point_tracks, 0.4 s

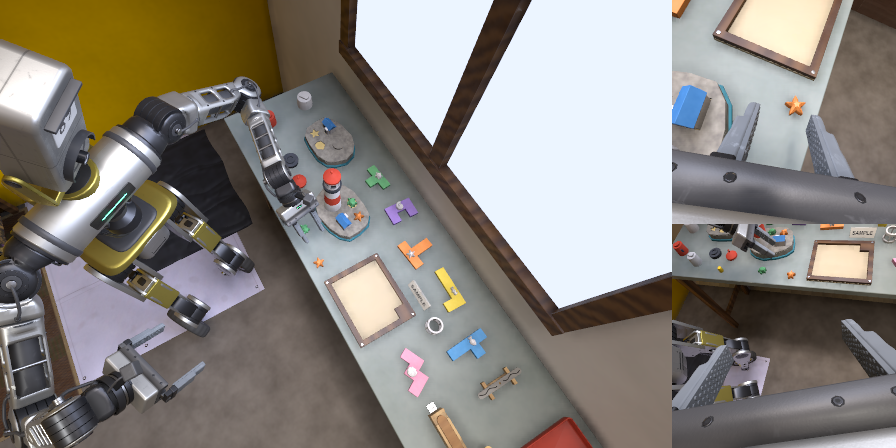R -322 254 775, 46 -27 84, 78 58 -24, 110. L -69 27 1136, 43 76 48, -77 59 -25, 48. Base. Camera 1175, 0 -38 -92
0: (122.0, 385.3, 0.674)
1: (155.6, 327.4, 0.791)
2: (199.2, 369.3, 0.760)
10: (292.5, 200.1, 1.078)
11: (303.0, 238.8, 1.128)
12: (320.9, 225.2, 1.145)
base: (0.000, 0.000, 0.000)

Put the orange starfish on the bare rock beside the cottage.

0: (121.9, 385.4, 0.674)
1: (155.4, 327.4, 0.791)
2: (199.1, 369.3, 0.760)
10: (295.9, 214.6, 1.133)
11: (302.0, 251.8, 1.181)
12: (320.9, 240.9, 1.194)
